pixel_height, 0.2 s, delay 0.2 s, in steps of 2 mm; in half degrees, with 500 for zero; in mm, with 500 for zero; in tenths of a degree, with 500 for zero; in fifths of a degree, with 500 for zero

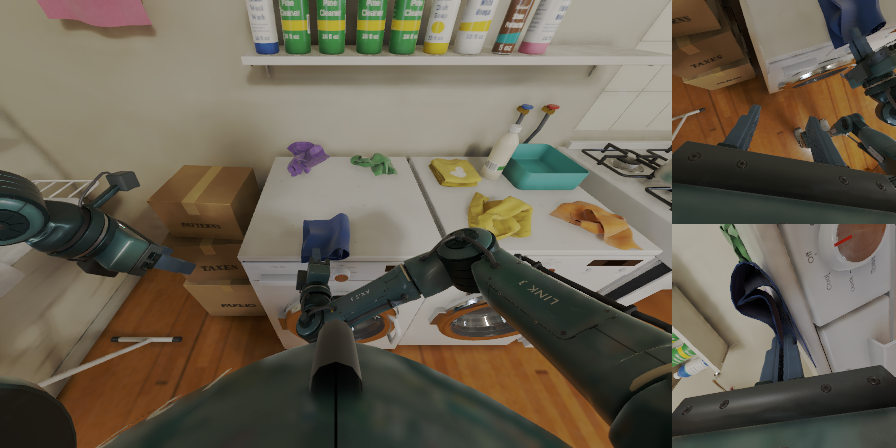R -54 484 371, -8 18 98, -20 96 -19, 3. L -295 336 244, 22 91 35, 86 -1 -51, 60. Base. Head 0 45. Camera 1357, 0 71 71, 100 0 0

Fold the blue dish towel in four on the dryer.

R313253435500500500498 L174259511 B500500500
